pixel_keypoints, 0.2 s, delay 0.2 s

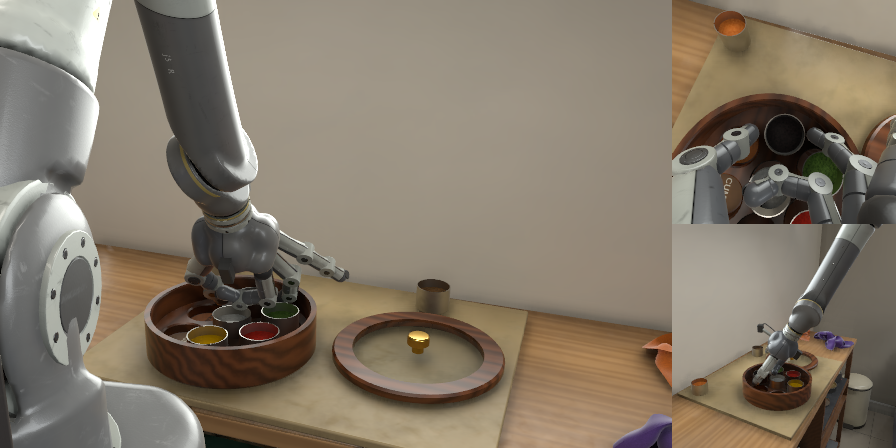R -121 101 1029, 7 63 77, 99 3 -11, 63, tips 0 -45 176, 30 126 155, 0 41 178, -30 -25 119. Base. Camera 498, 3 -95 -33

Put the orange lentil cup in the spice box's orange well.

R401517497388593497441596497t500502500i500500500m500500500 B500500500
